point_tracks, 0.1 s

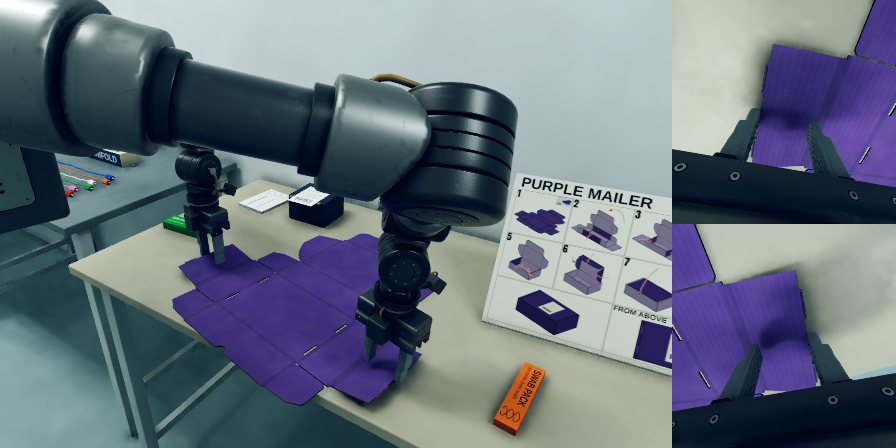R 81 229 737, -6 87 49, 73 38 -57, 52. L -287 70 1037, 3 91 41, 73 26 -63, 52. Base. Camera 567, 2 -89 -45
0: (393.8, 305.0, 0.678)
1: (367.5, 349.9, 0.758)
2: (402.3, 374.1, 0.717)
10: (203.6, 205.1, 0.988)
11: (220.0, 258.0, 1.015)
12: (202.7, 248.4, 1.060)
base: (0.000, 0.000, 0.000)

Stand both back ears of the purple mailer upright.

0: (382.1, 305.2, 0.673)
1: (357.1, 350.0, 0.753)
2: (389.5, 374.5, 0.712)
10: (201.1, 204.0, 0.986)
11: (217.2, 257.2, 1.011)
12: (201.1, 248.1, 1.057)
